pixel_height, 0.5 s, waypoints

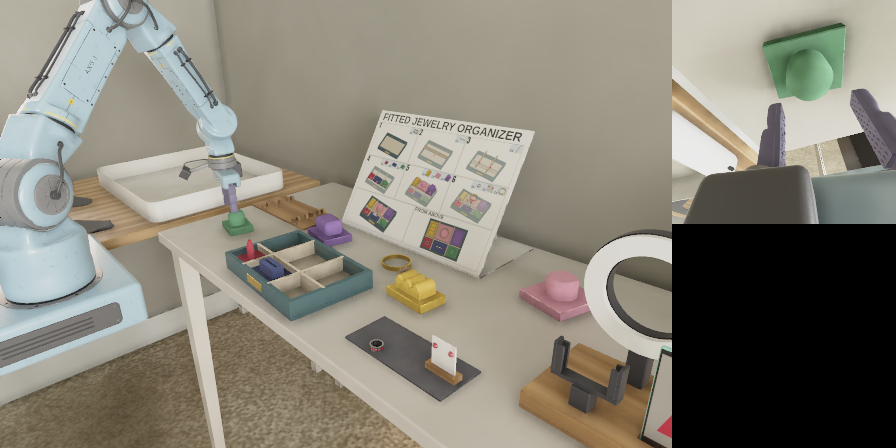R -294 408 1199, 1 100 1, 44 0 -90, 54. Camera 481, -2 37 93, 100 5 0

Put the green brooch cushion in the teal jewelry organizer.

R234212038500500500500
